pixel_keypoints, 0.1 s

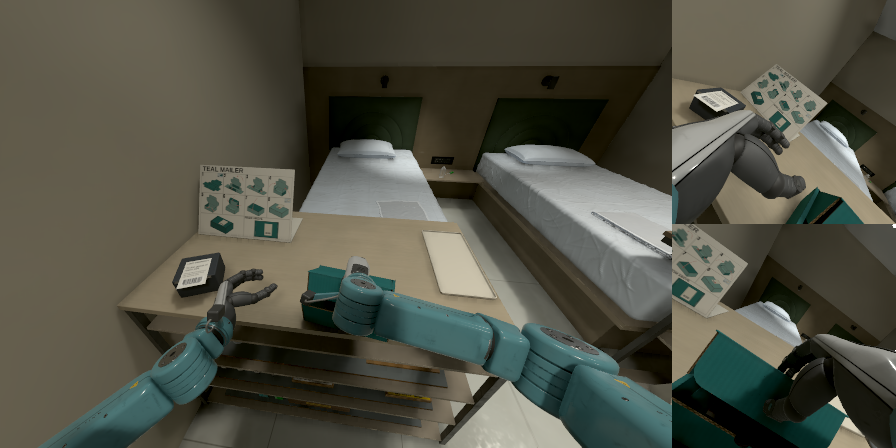R 37 153 567, -7 58 81, 30 -77 57, 43, tips 15 17 124, 21 74 125, 4 77 125. L -174 138 544, 69 -20 70, 72 34 -61, 47, tips 15 -16 124, 21 -78 125, 4 -78 125. Base. Head 4 34. Camera 591, 0 -83 -56

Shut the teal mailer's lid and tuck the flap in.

R519567497511602521515577497t502503500i500499500m500497500 L375616501436595497420573505t500500500i500500500m501500499 B500500500 E500500
